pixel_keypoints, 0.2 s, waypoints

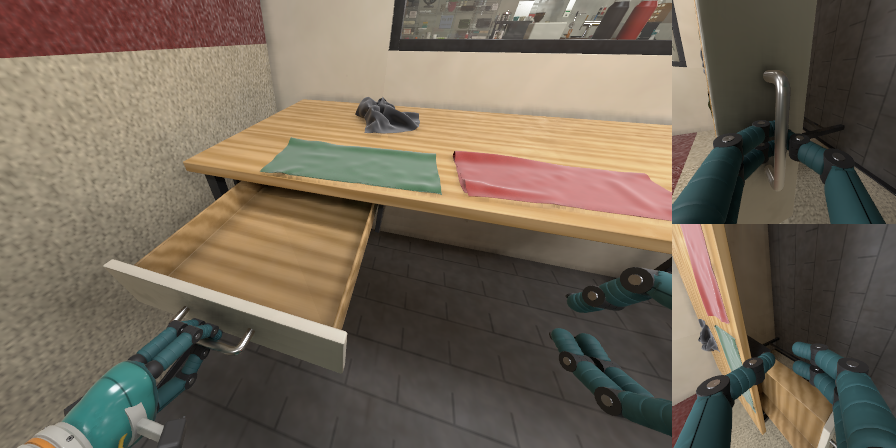R 230 93 208, 3 6 100, -18 98 -6, 18, tips 0 -18 146, 12 17 146, -12 17 147. L -191 168 336, 25 -19 95, -14 96 23, 0, tips 0 2 143, 12 -4 144, -12 -4 144. Base. Head 15 40. Camera 1053, 0 -77 -64

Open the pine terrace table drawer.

R932828492749615497744685496t500500500i500501500m500501500 L262818442365691463366673463t500481488i500512494m500510494 B499500500 E499500
